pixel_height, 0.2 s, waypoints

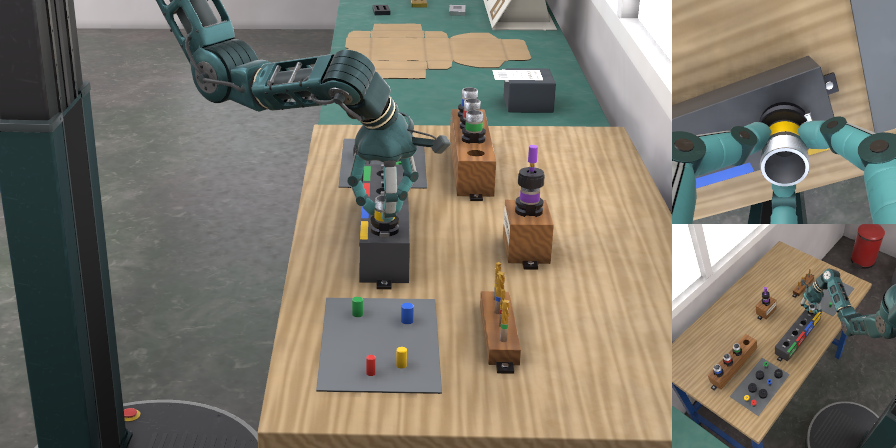R 73 737 1633, 1 100 -1, -79 0 -61, 24, tips 0 -19 151, 18 10 151, -18 10 151. Base. Camera 849, 0 42 91, 100 1 0

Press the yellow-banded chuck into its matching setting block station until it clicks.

R384214099500499501496t500527483i465480472m535480473 B500500500
